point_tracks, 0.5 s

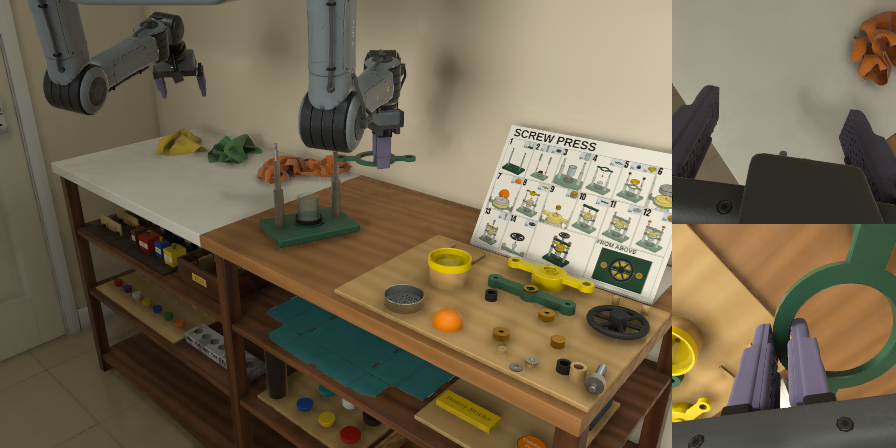R 102 -140 1380, 2 92 40, -29 -38 88, 13. L -408 -357 1650, -1 53 85, 100 -7 5, 94. Base. Camera 648, -2 -92 -40
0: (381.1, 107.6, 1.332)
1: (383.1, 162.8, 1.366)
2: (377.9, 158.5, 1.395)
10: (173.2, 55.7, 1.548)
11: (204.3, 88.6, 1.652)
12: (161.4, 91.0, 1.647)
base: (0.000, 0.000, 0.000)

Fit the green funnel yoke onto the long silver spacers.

0: (337.5, 80.3, 1.362)
1: (340.9, 134.0, 1.403)
2: (335.7, 132.2, 1.417)
10: (173.2, 55.7, 1.548)
11: (204.3, 88.6, 1.653)
12: (161.5, 91.0, 1.647)
